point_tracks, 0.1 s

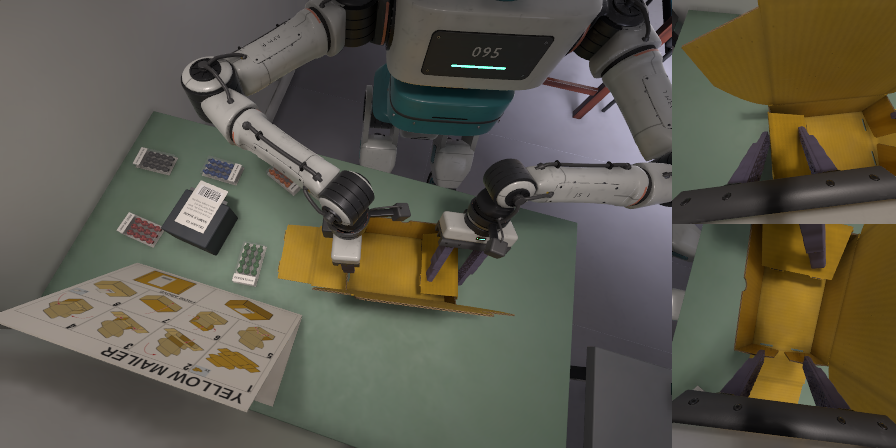R 31 57 691, 6 36 93, -9 93 -36, 70. L 236 112 690, -14 68 72, -99 -14 -6, 54. Base. Camera 1501, 0 -34 -94
0: (348.0, 230.6, 0.580)
1: (350.9, 230.0, 0.707)
2: (347.7, 270.1, 0.675)
10: (468.9, 239.2, 0.604)
11: (427.8, 272.8, 0.688)
12: (460.9, 277.2, 0.693)
base: (0.000, 0.000, 0.000)

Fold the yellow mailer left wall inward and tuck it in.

0: (347.1, 234.5, 0.600)
1: (349.7, 231.4, 0.728)
2: (346.8, 271.4, 0.698)
10: (458.9, 243.1, 0.633)
11: (426.8, 282.8, 0.706)
12: (459.1, 285.6, 0.705)
base: (0.000, 0.000, -0.001)
